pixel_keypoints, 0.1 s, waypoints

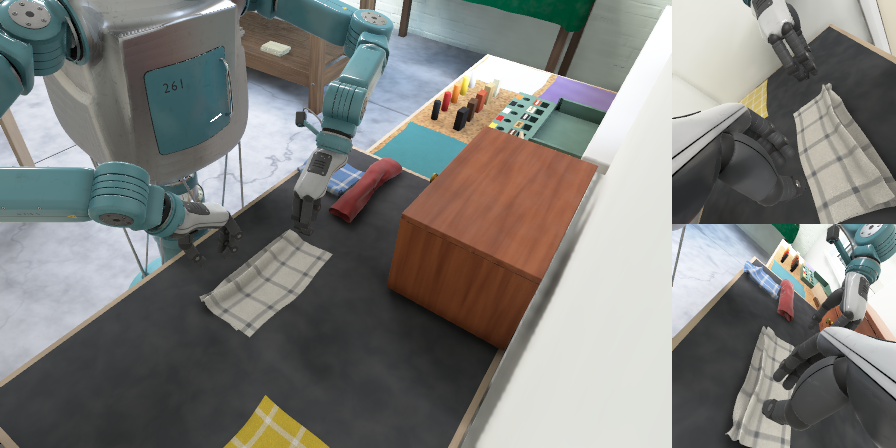R -210 51 794, -2 72 69, 77 -43 47, 24, tips 15 27 124, 21 66 126, 4 67 125. L -51 -5 871, -8 78 63, 35 -56 75, 24, tips 15 -27 124, 21 -67 126, 4 -66 125. Base. Camera 687, 6 -74 -67

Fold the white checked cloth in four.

R365463504367550506387535501t500503500i500498499m500500500 L475412501478484504467505499t500501500i500500500 B500500500
